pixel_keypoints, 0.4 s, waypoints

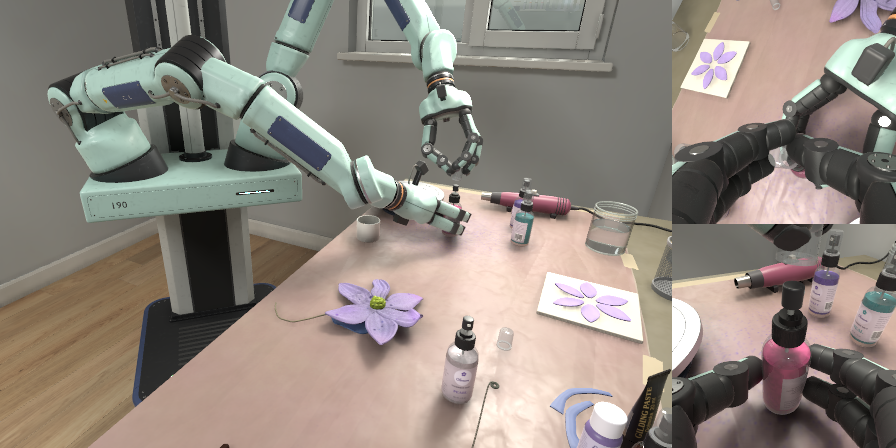R 256 -16 978, 76 22 61, 52 36 -78, 31, tips 0 -27 176, 15 26 178, -15 26 178. L 259 -126 930, 13 97 -21, -96 18 24, 0, tips 0 13 174, 15 1 174, -15 -19 178. Camera 1180, 1 -91 -41

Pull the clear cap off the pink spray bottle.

R577467500603481502621494497t500499500i500501501m500501501 L613318483617397482626394480t500488495i500503498m500517493
